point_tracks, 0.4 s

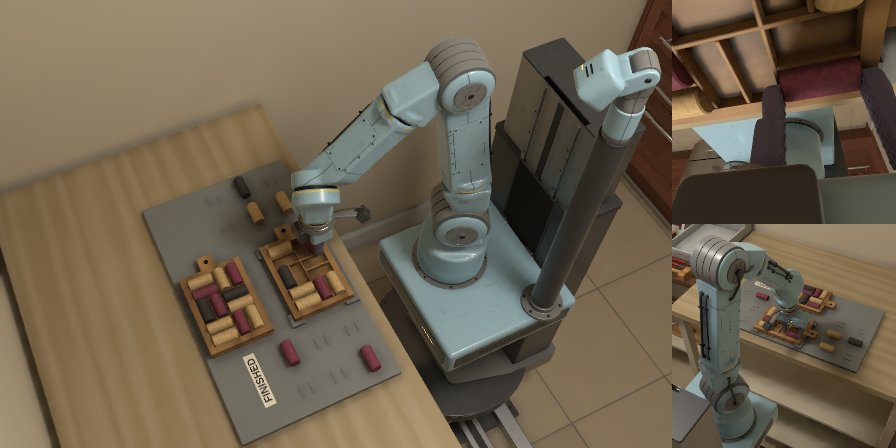R -36 45 1611, 0 56 83, -44 -75 50, 47. Camera 1408, 0 -56 -83
0: (315.5, 211.5, 1.512)
1: (323.9, 258.8, 1.595)
2: (309.6, 233.2, 1.628)

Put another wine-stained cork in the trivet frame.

0: (315.4, 211.6, 1.512)
1: (325.0, 260.8, 1.592)
2: (308.5, 231.4, 1.631)
